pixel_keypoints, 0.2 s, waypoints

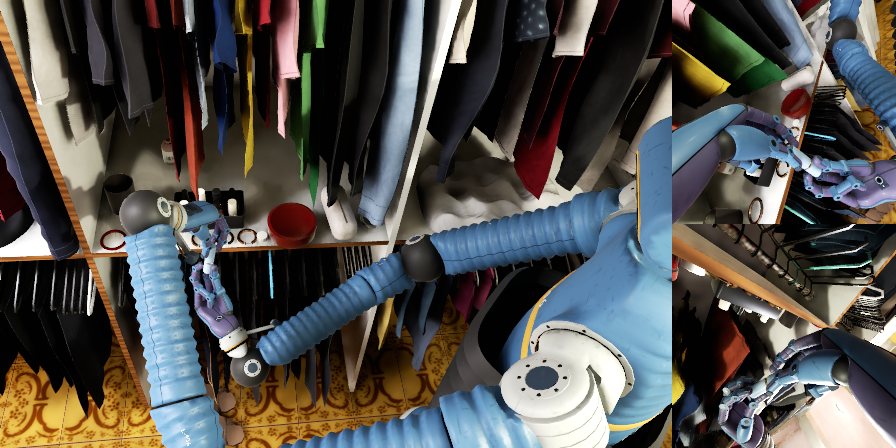R -272 99 1286, -7 -90 -43, -77 -22 59, 15, tips 13 29 144, 25 56 142, 5 61 144, -9 36 57. L -269 53 1250, -2 60 80, -59 64 -49, 12, tips 14 -29 144, 26 -57 143, 5 -57 144, -9 -36 58. Camera 2058, 9 -64 -77

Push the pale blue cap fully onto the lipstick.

R384635501380570502371565499t500500501i500500500m500500499r500500500 L364484499370540502376530497t502484499i497510496m500511494r500500500
